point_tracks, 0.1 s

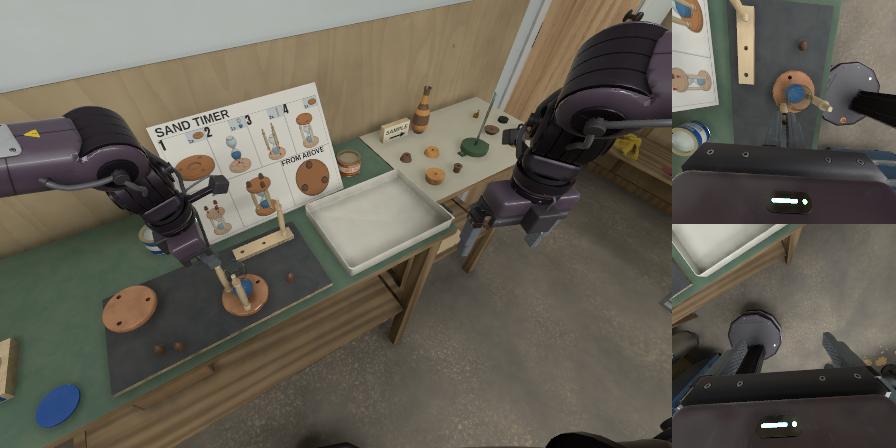R 266 31 506, 0 66 75, 99 -11 10, 110. L -235 66 589, 15 58 80, 49 66 -57, 7. Base. Camera 636, 0 -66 -75
0: (533.3, 187.1, 0.415)
1: (460.1, 246.7, 0.499)
2: (534.5, 237.2, 0.512)
10: (176.0, 220.6, 0.493)
11: (213.2, 262.9, 0.581)
12: (209.5, 252.9, 0.596)
base: (0.000, 0.000, 0.000)

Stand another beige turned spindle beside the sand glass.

0: (533.2, 186.9, 0.416)
1: (460.0, 246.6, 0.499)
2: (534.3, 237.1, 0.513)
10: (176.7, 222.1, 0.494)
11: (213.2, 262.8, 0.584)
12: (210.4, 255.2, 0.596)
